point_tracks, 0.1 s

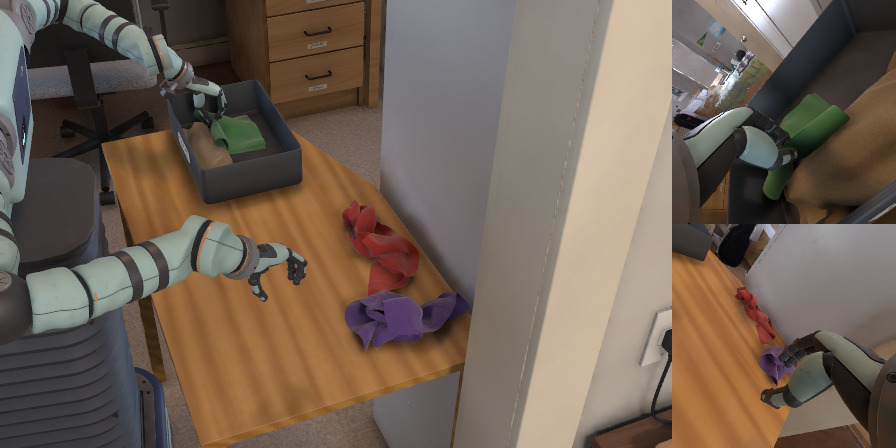R -92 99 1347, 14 70 70, 79 -50 35, 44, tips 13 11 104, 18 68 105, 3 68 105. L -282 -240 1921, 3 77 64, -93 25 -26, 1, tips 14 -35 103, 18 -48 105, 4 -49 104. Base. Camera 1877, 0 -78 -63
0: (262.5, 232.7, 1.263)
1: (260.6, 295.6, 1.336)
2: (293.5, 274.2, 1.359)
3: (0.013, 0.011, 0.104)
4: (0.018, 0.068, 0.105)
5: (0.003, 0.068, 0.105)
10: (204.0, 71.0, 1.844)
11: (206.3, 118.6, 1.918)
12: (215.3, 116.6, 1.923)
13: (0.014, -0.035, 0.103)
14: (0.018, -0.048, 0.105)
15: (0.004, -0.049, 0.104)
base: (0.000, 0.000, 0.000)

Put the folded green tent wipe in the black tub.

0: (262.6, 232.7, 1.263)
1: (260.6, 295.7, 1.336)
2: (293.6, 274.2, 1.359)
4: (0.018, 0.067, 0.105)
10: (204.3, 71.5, 1.847)
11: (207.7, 119.0, 1.921)
12: (216.2, 117.0, 1.926)
13: (0.015, -0.050, 0.097)
14: (0.017, -0.036, 0.100)
15: (0.003, -0.046, 0.102)
